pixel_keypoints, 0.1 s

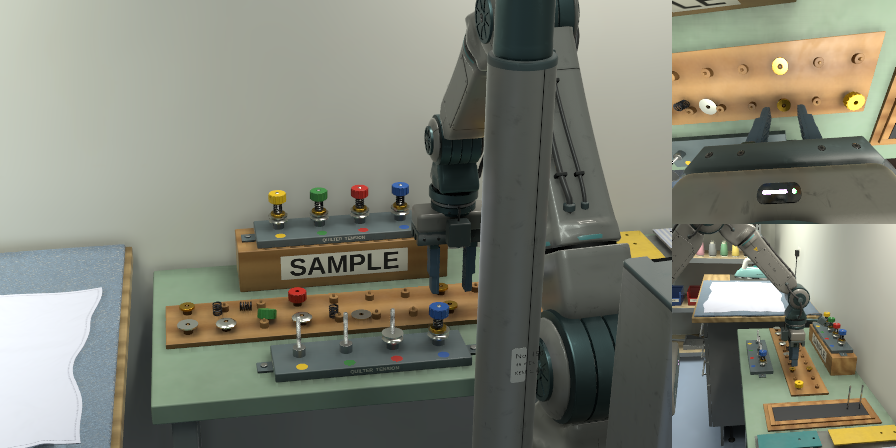R 168 86 1642, 1 92 40, 99 -7 12, 38. Base. Camera 791, -2 -92 -40

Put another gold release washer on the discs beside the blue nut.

R615482502 B500500500
